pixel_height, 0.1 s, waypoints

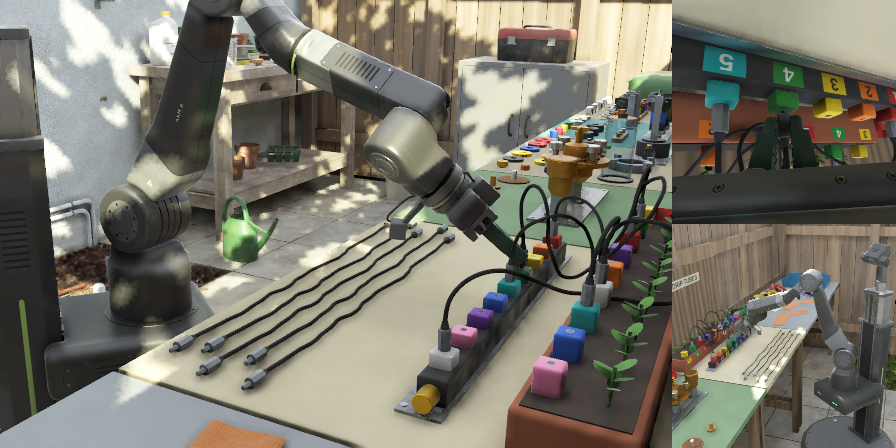R 253 330 993, 75 66 1, -2 1 100, 12. Base. Camera 405, 0 28 96, 100 -1 0

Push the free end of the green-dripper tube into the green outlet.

R511268051501500504488 B500500500
